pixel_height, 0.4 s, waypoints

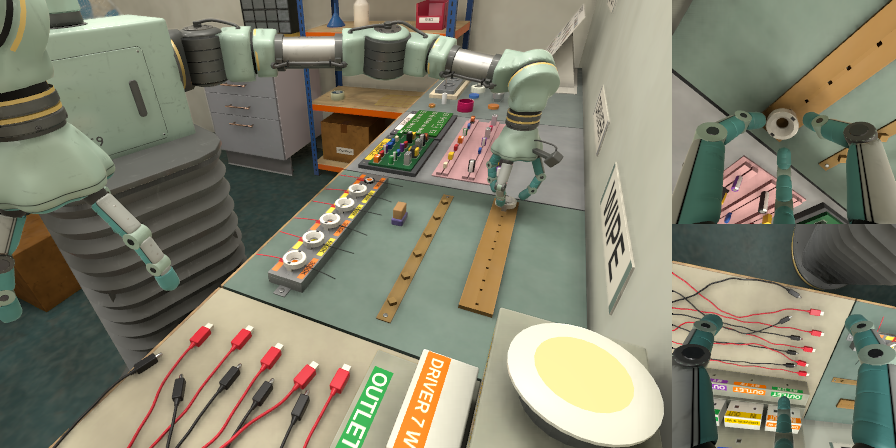R -261 247 309, 0 100 0, 73 0 69, 142, tips 0 -82 147, 71 41 147, -71 41 147. L 340 428 719, 0 100 0, -63 0 -78, 49, tips 0 33 147, 28 -16 146, -28 -16 146. Base. Camera 470, -3 56 83, 100 6 0

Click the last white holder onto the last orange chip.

R099265224500500500500 L505198029500500500499t500500500i500500500m500500500 B500500500
